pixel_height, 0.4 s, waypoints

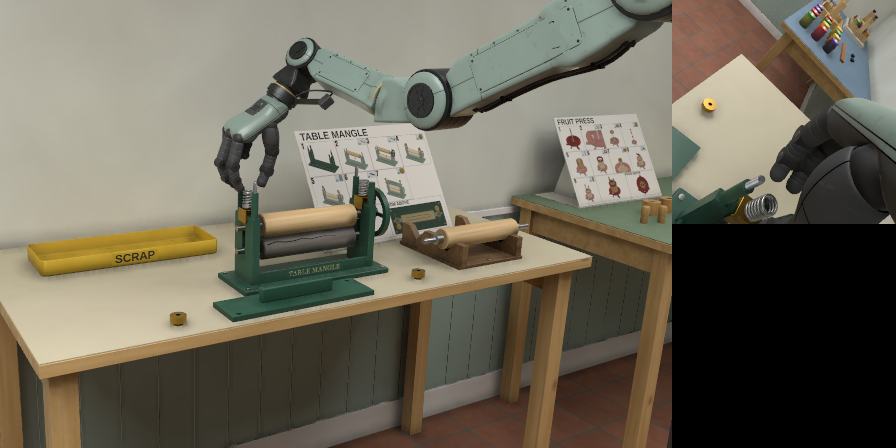R -156 337 1513, -6 99 11, -84 1 -55, 35, tips 20 29 149, 30 83 150, 8 83 150, -13 48 80. Base. Camera 558, 1 27 96, 100 -5 0

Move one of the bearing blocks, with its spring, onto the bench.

R247200177499501499494t500505500i500497500m500495500r500500500 B500500500
